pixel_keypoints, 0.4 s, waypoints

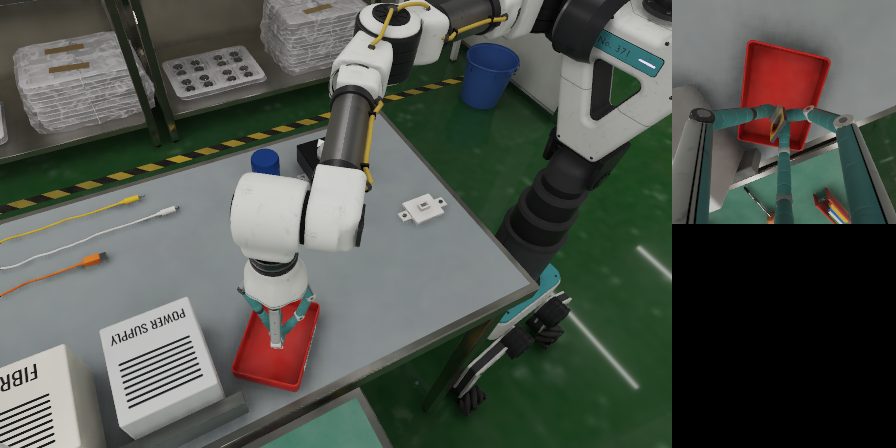R -87 169 713, -5 63 78, 87 42 -28, 6, tips 0 -19 198, 4 2 199, -4 3 199. Base. Camera 729, 5 -63 -78

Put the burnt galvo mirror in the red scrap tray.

R438607524435656522453672516t500518494i477486488m523486488 B500500500
